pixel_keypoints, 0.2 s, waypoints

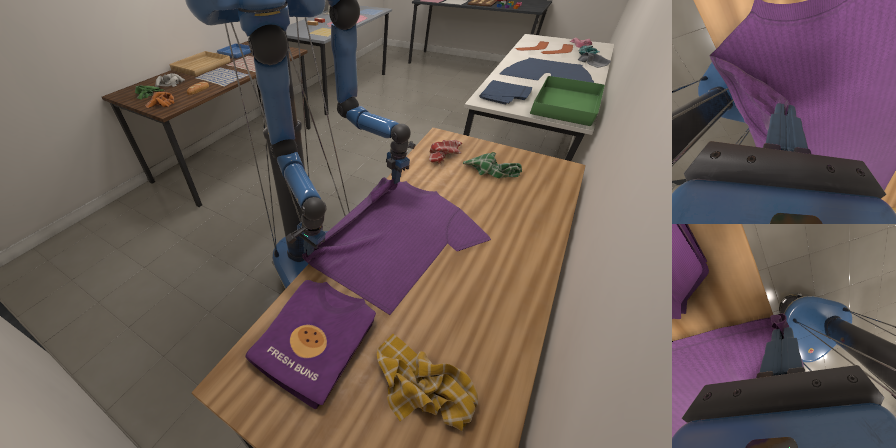R -100 95 1267, -13 64 75, -77 -55 33, 4. L 260 -193 1490, 3 71 70, 53 58 -62, 3. Base. Camera 1798, -4 -73 -68

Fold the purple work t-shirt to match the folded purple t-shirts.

R476508499476540500473538497 L567405494564439499563438493 B500500500
